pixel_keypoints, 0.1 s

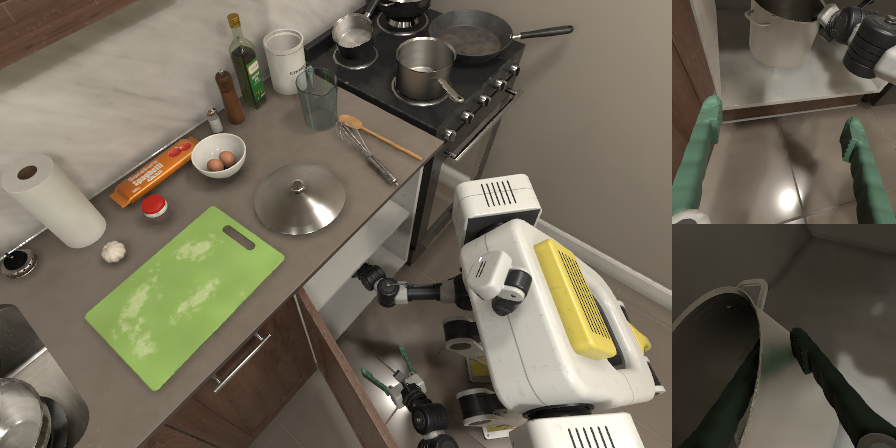R 1 117 1710, -54 -32 78, 82 0 57, 14. L 150 435 1317, -40 -32 86, 87 -43 24, 124. Camera 1622, -5 -57 -82

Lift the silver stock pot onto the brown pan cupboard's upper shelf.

R520557508499541506503541502 L566740500
